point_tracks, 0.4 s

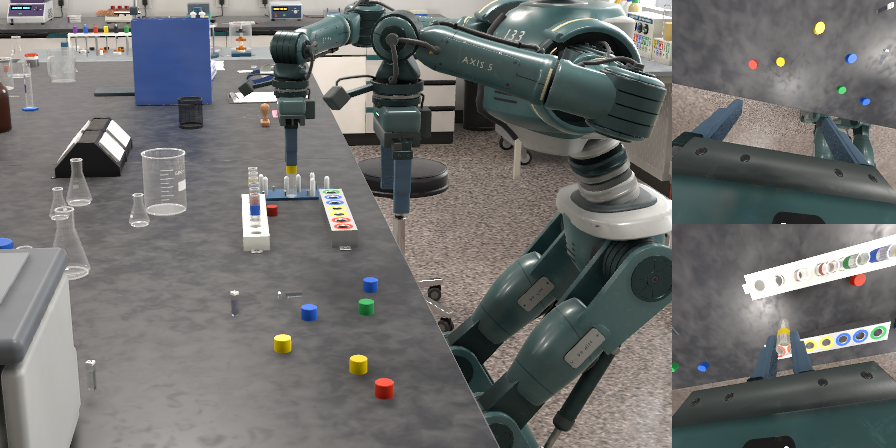R -86 -127 1949, -1 96 29, -10 -29 95, 19. L 79 -44 1375, 0 95 30, -9 -30 95, 110. Base. Camera 613, 0 -96 -29
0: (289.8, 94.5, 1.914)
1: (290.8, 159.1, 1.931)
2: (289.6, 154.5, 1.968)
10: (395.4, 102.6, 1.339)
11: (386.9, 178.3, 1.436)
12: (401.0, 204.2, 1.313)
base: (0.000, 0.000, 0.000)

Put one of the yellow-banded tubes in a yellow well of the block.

0: (332.5, 101.0, 1.968)
1: (333.5, 163.3, 1.989)
2: (332.0, 159.7, 2.018)
10: (395.3, 102.7, 1.339)
11: (386.8, 178.5, 1.436)
12: (401.0, 204.3, 1.313)
